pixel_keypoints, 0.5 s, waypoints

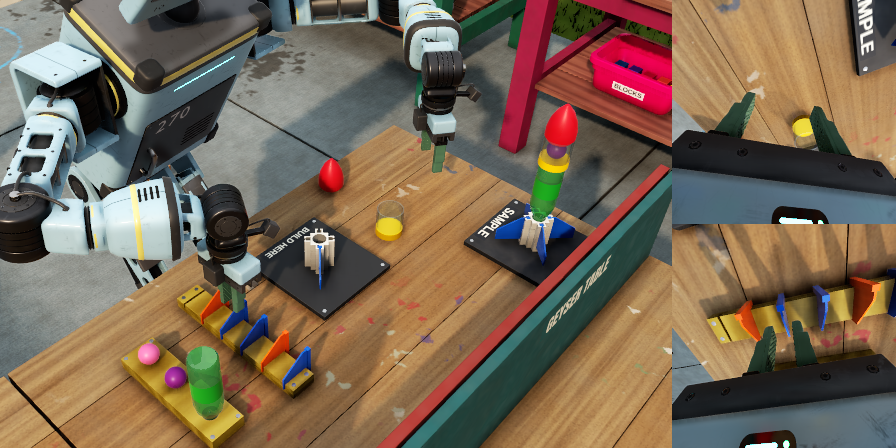R -185 136 1374, -3 74 67, 74 46 -48, 22. L 203 -146 1635, -2 75 66, 20 65 -74, 70. Base. Camera 1105, 2 -75 -66

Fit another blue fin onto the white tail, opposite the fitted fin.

R394567521394632516402641524 L600325500
